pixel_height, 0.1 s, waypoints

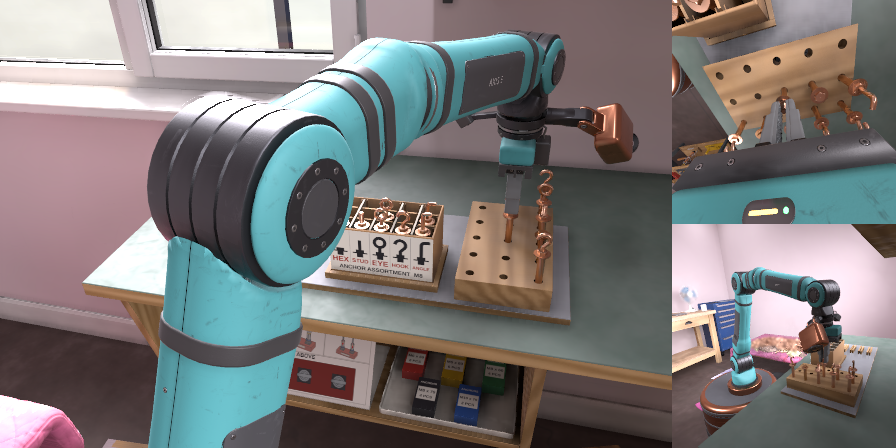R 247 490 825, 0 100 0, 30 0 95, 7. Base. Camera 613, -3 53 85, 100 6 0

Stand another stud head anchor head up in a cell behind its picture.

R511202123500500500493 B500500500
